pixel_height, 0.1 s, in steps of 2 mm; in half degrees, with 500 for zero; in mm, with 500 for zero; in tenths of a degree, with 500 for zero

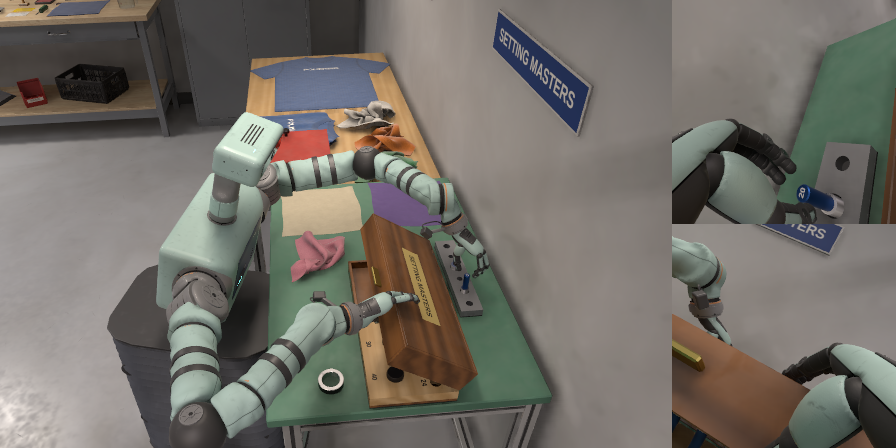R 110 834 804, 52 72 47, 78 -62 8, 81, tips 13 -10 103, 17 86 105, 3 90 105. L 314 903 1000, 0 100 0, -86 0 52, 29, tips 13 -18 105, 18 -60 105, 3 -60 105. Base. Camera 1847, -1 60 80, 100 2 0

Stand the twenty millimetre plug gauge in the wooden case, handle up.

R394308506500500500500t500503501i500503498 L467270471500500500501t500500500m500500500
